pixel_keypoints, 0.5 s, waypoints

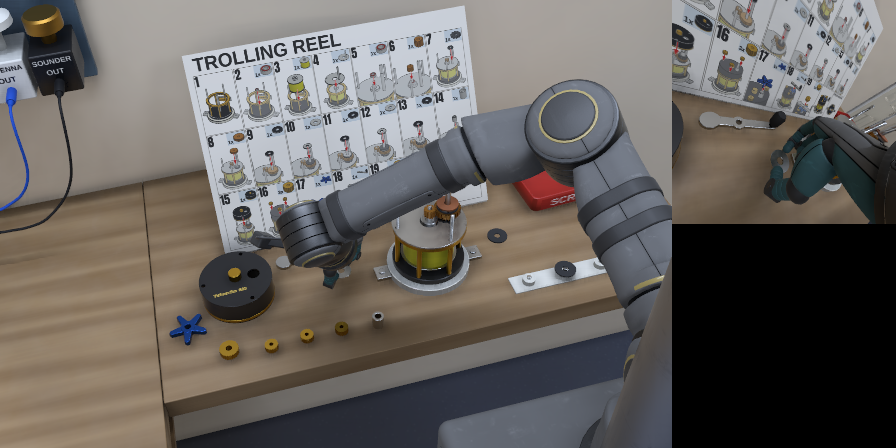R 8 68 1078, -2 68 73, 50 -63 59, 13, tips 14 21 91, 14 56 92, 5 38 52. Base. Camera 1658, -6 -71 -70

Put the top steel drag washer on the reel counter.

R509508521503597524510583516t500504498i501492496m500500500 B500500500
